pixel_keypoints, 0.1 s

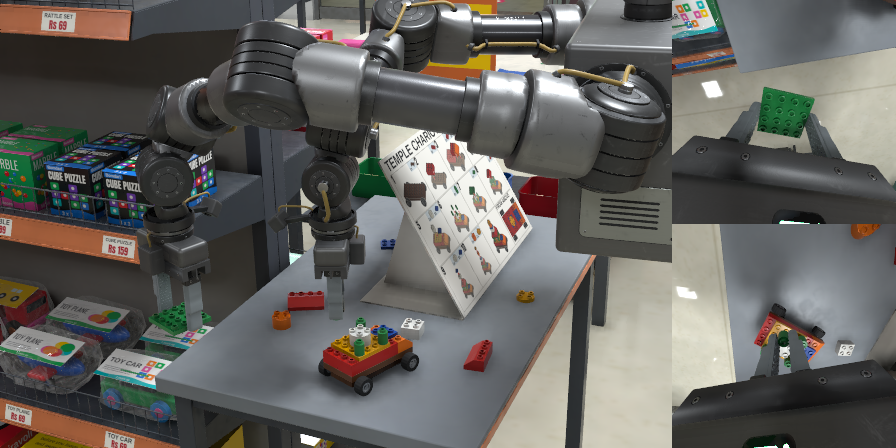R 1 125 1482, 4 92 38, 9 -38 92, 14. L -221 126 1401, 4 92 38, 67 26 -70, 63. Base. Camera 788, -4 -92 -38

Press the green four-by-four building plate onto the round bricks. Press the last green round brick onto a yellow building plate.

R496524495500639499501629491 L335515500358643503330618498 B500500500
